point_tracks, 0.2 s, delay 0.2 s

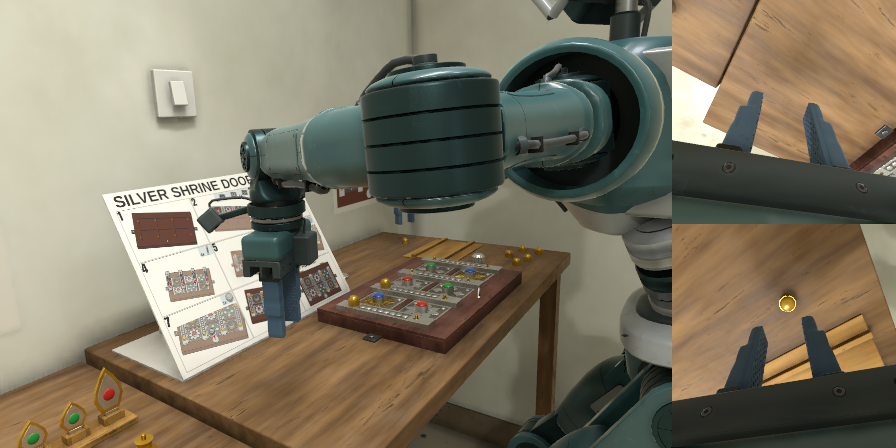R 195 -14 1402, 4 98 21, 83 -15 53, 35. L -65 121 629, 5 98 21, 29 -21 93, 40. Base. Camera 359, -5 -98 -21
0: (403.5, 175.8, 1.376)
1: (396.5, 219.4, 1.387)
2: (411.2, 216.7, 1.416)
10: (277.0, 226.3, 0.605)
11: (292.8, 309.4, 0.658)
12: (274.3, 328.1, 0.601)
base: (0.000, 0.000, 0.000)

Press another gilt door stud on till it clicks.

0: (403.3, 180.5, 1.386)
1: (396.6, 223.8, 1.397)
2: (411.2, 220.9, 1.426)
10: (276.9, 226.4, 0.604)
11: (292.7, 309.5, 0.657)
12: (274.2, 328.2, 0.601)
